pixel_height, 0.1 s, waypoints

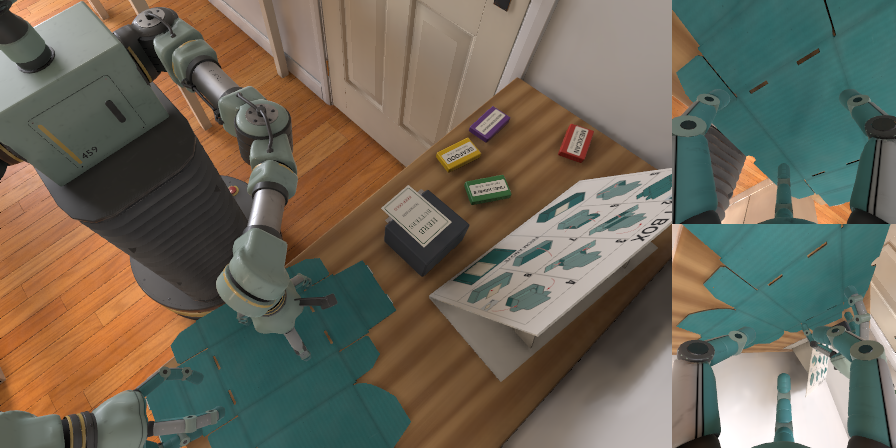R -257 681 16, 67 70 23, 35 -57 74, 74, tips 0 -45 147, 39 22 147, -39 22 147. L -147 760 168, 0 100 0, 51 0 -86, 133, tips 0 75 146, 64 -37 147, -64 -37 147. Base. Camera 804, -7 90 43, 100 7 0

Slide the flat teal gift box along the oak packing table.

R201408118500500500501t500500500i500500500m500500500 L288322022500501501501t500500500i500500500m500500500 B500500500
